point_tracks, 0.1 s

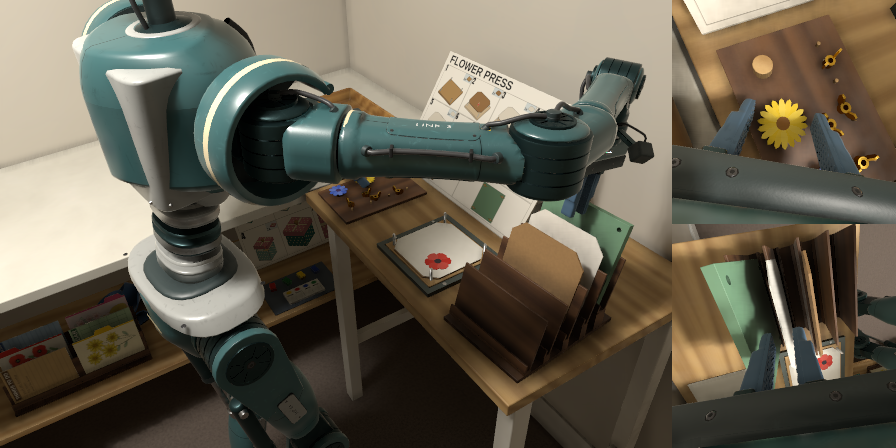R 392 -28 953, -9 87 49, -84 19 -50, 20. L 71 -121 1428, 66 65 38, -13 60 -79, 59. Base. Camera 793, -9 -80 -60
0: (597.0, 137.4, 0.894)
1: (581.7, 204.0, 0.963)
2: (566.3, 208.3, 0.943)
10: (331.5, 139.7, 1.382)
11: (362.4, 182.6, 1.397)
12: (365.5, 165.5, 1.459)
base: (0.000, 0.000, 0.000)

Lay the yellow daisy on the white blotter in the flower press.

10: (331.5, 139.3, 1.382)
11: (362.5, 181.9, 1.397)
12: (365.4, 165.4, 1.457)
